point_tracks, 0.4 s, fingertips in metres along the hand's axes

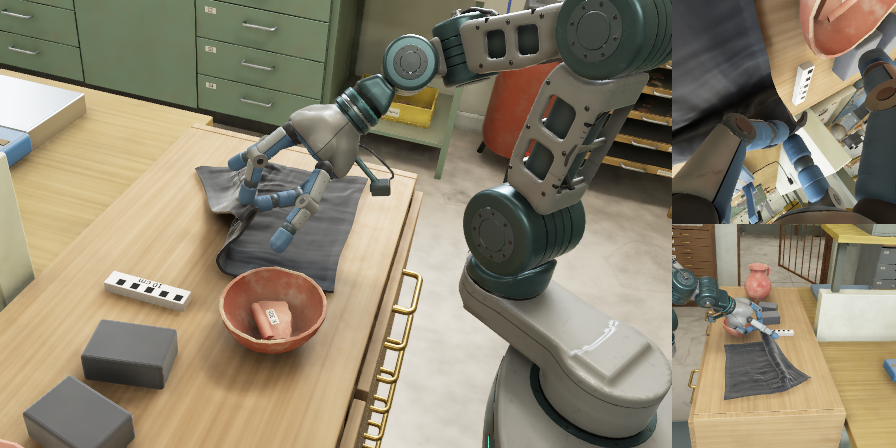R -105 -34 820, -76 65 10, -53 -51 -68, 0, tips 0 -7 156, 97 0 156, 0 12 158, -97 0 156. Camera 578, 11 -80 -59
0: (324.4, 137.9, 0.807)
1: (260.6, 201.7, 0.826)
2: (251.4, 193.6, 0.813)
3 thumb: (0.000, -0.007, 0.156)
4 index: (0.097, 0.000, 0.156)
5 middle: (0.000, 0.012, 0.158)
6 ring: (-0.097, 0.000, 0.156)

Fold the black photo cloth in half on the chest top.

0: (342.5, 156.9, 0.842)
1: (281.2, 220.9, 0.835)
2: (274.8, 213.1, 0.820)
3 thumb: (0.000, 0.017, 0.140)
5 middle: (0.000, -0.026, 0.129)
